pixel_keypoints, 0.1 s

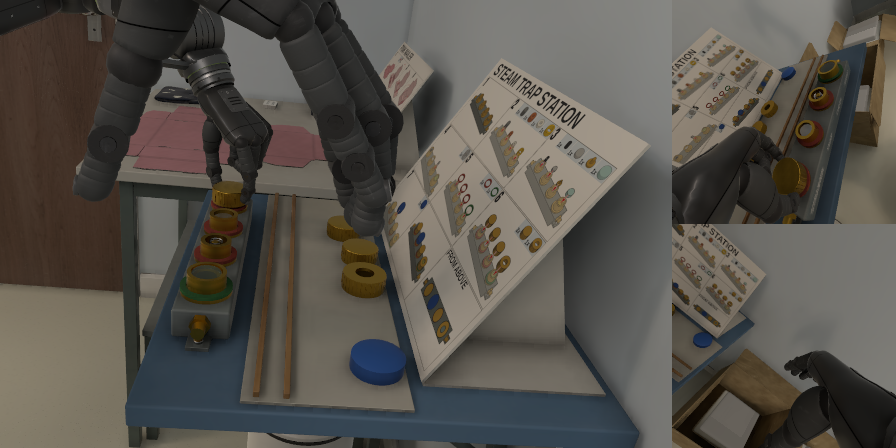R -48 -19 280, -11 91 41, 99 5 16, 96, tips 15 -12 123, 21 106 124, 4 106 125, -13 107 122, -28 104 102. L -148 -50 856, -11 90 42, -78 -34 53, 26, tips 13 -19 124, 14 -75 125, 6 -45 63, -10 -43 55, -22 -42 51. Base. Camera 386, 11 -91 -41

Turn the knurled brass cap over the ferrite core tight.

R408082499262425500518449500 L396321501389441499397453499t503484497i503519496m500500500r500500500l500500500 B500500500
